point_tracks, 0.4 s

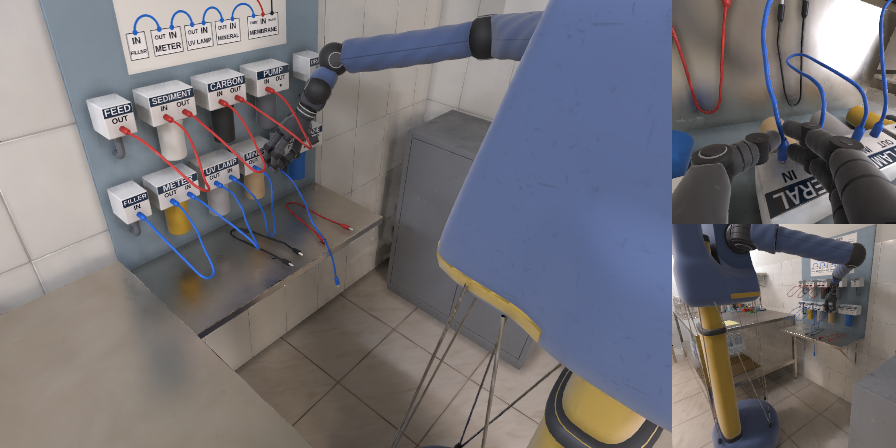R -185 -185 1397, -51 75 42, -58 6 -81, 3, tips 0 -15 176, 15 7 178, -15 14 177. Base. Camera 1644, 4 -82 -57
0: (293.6, 130.9, 1.346)
1: (278.0, 163.5, 1.406)
2: (272.9, 163.2, 1.387)
3: (0.000, -0.015, 0.176)
4: (0.015, 0.007, 0.178)
5: (-0.015, 0.014, 0.177)
base: (0.000, 0.000, 0.000)

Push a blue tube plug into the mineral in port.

0: (289.3, 127.3, 1.351)
1: (275.8, 161.8, 1.406)
2: (271.1, 161.3, 1.390)
3: (0.000, -0.002, 0.169)
4: (0.015, -0.005, 0.172)
5: (-0.015, 0.004, 0.173)
